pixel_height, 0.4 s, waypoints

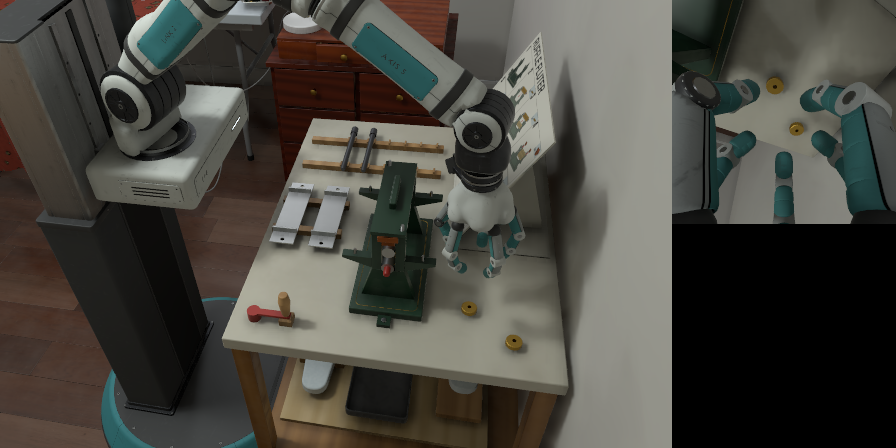R 201 702 693, 7 100 -3, 79 -8 -61, 62, tips 0 -46 147, 34 -11 147, 21 28 147, -22 30 147, -34 -11 147. Base. Camera 835, -3 67 74, 100 5 0

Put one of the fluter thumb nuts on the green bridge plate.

R473278082503506506477t500518500i492503499m495493499r506492499l508503499 B500500500
